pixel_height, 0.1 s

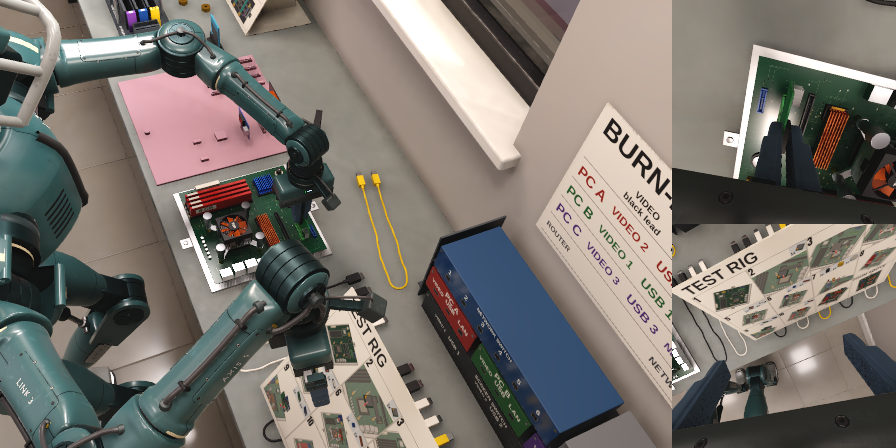R 55 808 382, 17 98 4, 22 0 -98, 110. L 44 1097 828, 0 100 0, -91 0 -42, 6. Base. Camera 1170, 9 80 59, 99 -11 0

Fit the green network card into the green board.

R310354362 L299216070500500500494 B500500500
